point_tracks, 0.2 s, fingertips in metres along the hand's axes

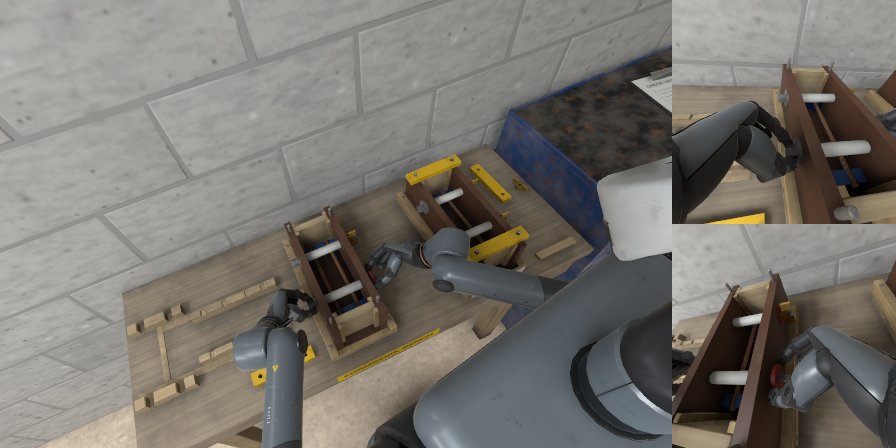R 95 131 934, -60 74 31, -22 -53 82, 22, tips 16 17 123, 25 66 125, 6 45 64, -14 43 56. L -68 199 904, 66 19 72, 52 58 -63, 6, tips 17 -29 123, 24 -58 124, 6 -45 63, -14 -43 57. Base. Camera 931, -10 -57 -82
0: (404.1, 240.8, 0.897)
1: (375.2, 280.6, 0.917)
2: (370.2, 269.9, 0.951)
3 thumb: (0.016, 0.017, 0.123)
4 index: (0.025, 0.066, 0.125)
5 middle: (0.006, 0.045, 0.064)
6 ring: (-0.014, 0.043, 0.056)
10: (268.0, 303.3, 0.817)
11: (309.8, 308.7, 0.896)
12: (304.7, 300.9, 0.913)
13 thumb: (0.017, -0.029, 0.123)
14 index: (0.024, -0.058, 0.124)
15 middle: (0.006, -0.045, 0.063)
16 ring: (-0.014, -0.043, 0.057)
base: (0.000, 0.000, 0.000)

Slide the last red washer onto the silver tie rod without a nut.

0: (403.8, 240.9, 0.897)
1: (375.1, 280.9, 0.917)
2: (369.9, 269.8, 0.953)
3 thumb: (0.016, 0.015, 0.123)
6 ring: (-0.013, 0.042, 0.057)
10: (268.3, 303.3, 0.819)
11: (309.3, 307.7, 0.899)
12: (305.4, 301.8, 0.912)
13 thumb: (0.021, -0.045, 0.119)
14 index: (0.024, -0.044, 0.119)
16 ring: (-0.013, -0.043, 0.057)
base: (0.000, 0.000, 0.001)
